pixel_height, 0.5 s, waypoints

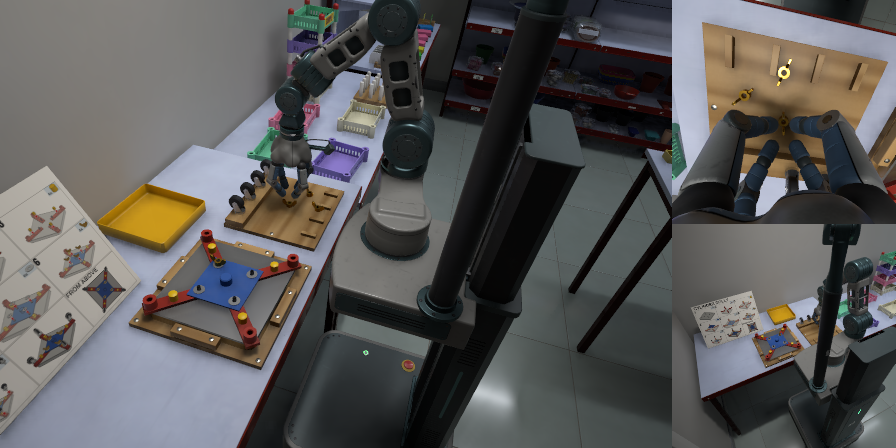R -64 693 981, -1 100 0, -79 -1 -62, 28, tips 0 -24 157, 24 0 157, 0 23 158, -23 0 158. Base. Camera 754, 6 63 77, 100 -9 0

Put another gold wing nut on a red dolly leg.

R289200017500501500501t500501500i500500500m500501499r500500500
